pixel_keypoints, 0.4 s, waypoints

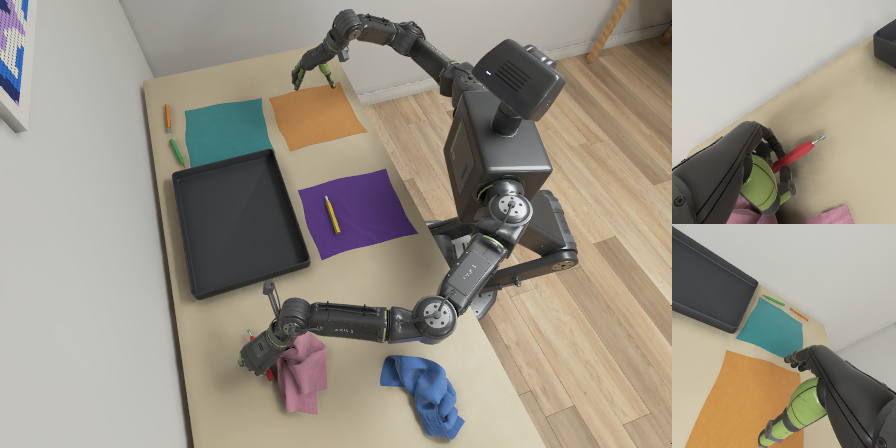R -68 -445 1307, 0 52 85, -100 3 -2, 96, tips 15 -12 123, 21 106 124, 4 106 125, -13 107 122, -28 104 102. L -188 335 1021, -1 52 86, 86 -43 27, 3, tips 18 -34 106, 19 -59 107, 7 -45 64, -10 -41 58, -22 -41 52. Base. Camera 1835, 0 -52 -85

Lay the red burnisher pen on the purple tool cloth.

R476243500 L415652470427671472421676474t501497499i500503499m500500500r500500500l501501500 B500500500
